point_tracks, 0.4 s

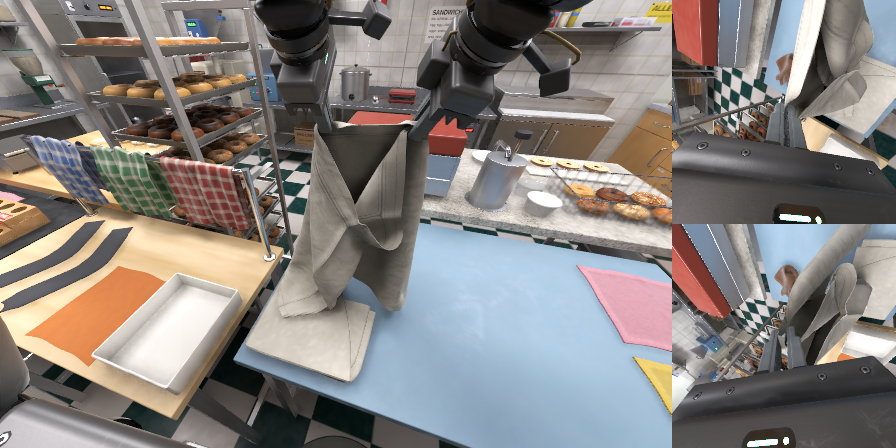R 129 -152 353, -17 25 95, -17 95 -28, 10. L -18 -170 376, 16 30 94, -17 95 -28, 3. Base. Head 12 40. Camera 1465, 0 -77 -64
0: (474.7, 52.5, 0.239)
1: (417.4, 119.1, 0.358)
2: (416.1, 134.7, 0.349)
10: (302.9, 46.8, 0.263)
11: (322.9, 127.2, 0.372)
12: (325.5, 115.7, 0.379)
base: (0.000, 0.000, 0.000)
head: (0.202, 0.699)

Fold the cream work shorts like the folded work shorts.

0: (484.5, 23.2, 0.224)
1: (421.1, 104.0, 0.342)
2: (420.0, 117.6, 0.335)
10: (301.0, 19.9, 0.248)
11: (322.3, 112.5, 0.357)
12: (325.3, 99.7, 0.364)
head: (0.203, 0.698)
